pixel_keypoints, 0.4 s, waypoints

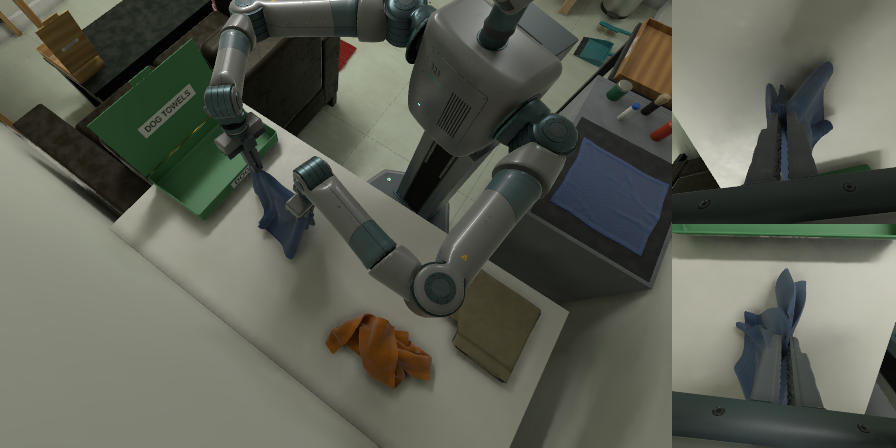R -244 -176 992, 7 43 90, 68 -68 27, 8. L -84 -38 947, -13 25 96, -67 69 -27, 8. Base. Camera 1112, 3 -34 -94

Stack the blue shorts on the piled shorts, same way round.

R426351371435399387440395383 L481470340472496362485486363 B500500500
